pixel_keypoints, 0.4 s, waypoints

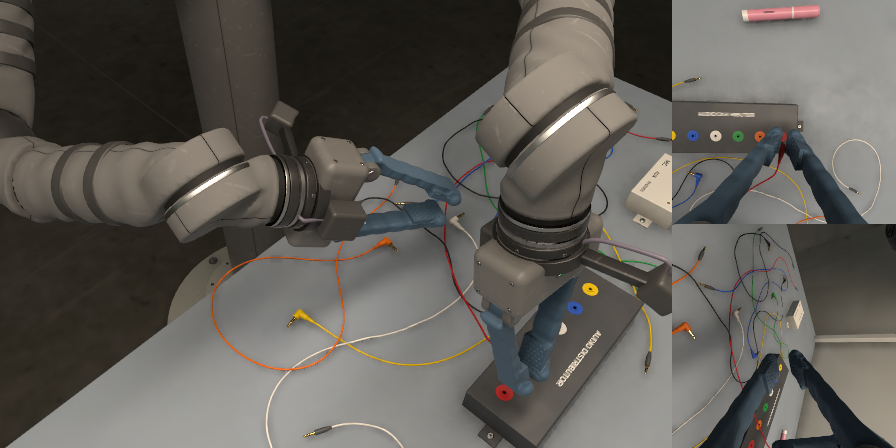R 104 -22 638, 85 3 53, 39 -71 -58, 14. L 170 132 560, 11 78 62, -78 45 -43, 6. Camera 594, 0 -66 -75

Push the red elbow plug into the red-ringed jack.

R502456500592484500608448500 L695580508677732509691713505
